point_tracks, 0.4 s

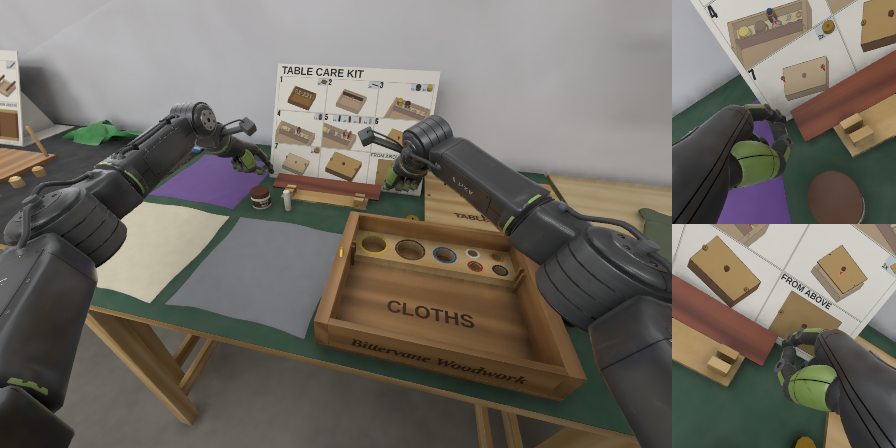R 129 -60 683, -16 75 64, 23 -61 76, 0, tips 32 78 94, 29 110 121, 5 40 64, -10 38 59, -22 38 54. L -206 -109 747, 16 79 59, -24 61 -76, 0, tips 33 -78 95, 29 -110 121, 6 -40 64, -10 -38 59, -22 -38 54. Base. Camera 414, 0 -78 -63
0: (405.4, 152.0, 0.606)
1: (389.0, 200.1, 0.676)
2: (389.7, 195.6, 0.691)
3: (0.032, 0.078, 0.094)
4: (0.029, 0.110, 0.121)
5: (0.005, 0.040, 0.064)
6: (-0.010, 0.038, 0.059)
7: (-0.022, 0.038, 0.054)
10: (239.5, 136.2, 0.677)
11: (254.1, 183.0, 0.740)
12: (257.5, 179.1, 0.755)
13: (0.033, -0.078, 0.095)
14: (0.029, -0.110, 0.121)
15: (0.006, -0.040, 0.064)
16: (-0.010, -0.038, 0.059)
17: (-0.022, -0.038, 0.054)
base: (0.000, 0.000, 0.000)

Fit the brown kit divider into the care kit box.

0: (405.1, 155.7, 0.613)
1: (388.9, 203.0, 0.683)
2: (389.6, 198.4, 0.698)
3: (0.033, 0.079, 0.095)
5: (0.005, 0.041, 0.064)
10: (240.8, 139.0, 0.684)
11: (255.2, 185.1, 0.747)
12: (258.5, 181.3, 0.762)
